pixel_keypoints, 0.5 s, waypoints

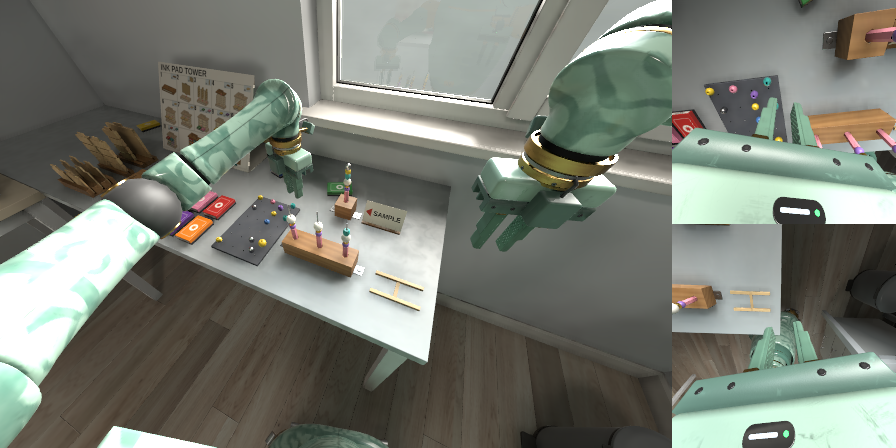R 230 24 331, -1 67 74, 99 11 -9, 26. L -108 -88 586, 0 67 74, 73 50 -46, 21. Base. Camera 474, 0 -67 -74

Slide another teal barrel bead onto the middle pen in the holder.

R711421499 L448408606459467594450457590 B500500500
